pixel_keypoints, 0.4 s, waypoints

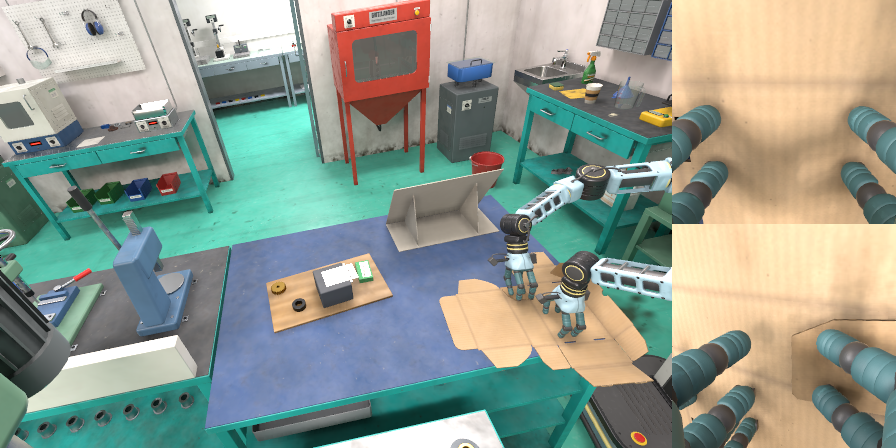R 586 219 1104, 13 99 10, 5 -11 99, 35, tips 18 -26 131, 19 26 131, -19 25 131, -19 -26 131. L 663 288 1032, 12 80 59, -2 -59 81, 69, tips 18 43 131, 19 -43 131, -19 -42 131, -19 43 131. Base. Camera 936, -13 -80 -58

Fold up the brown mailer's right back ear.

R680548501686607505678600497t500500500i500499500m500500500r500500500 L731605507711627509729667503t499501500i500500500m500505501r500501500
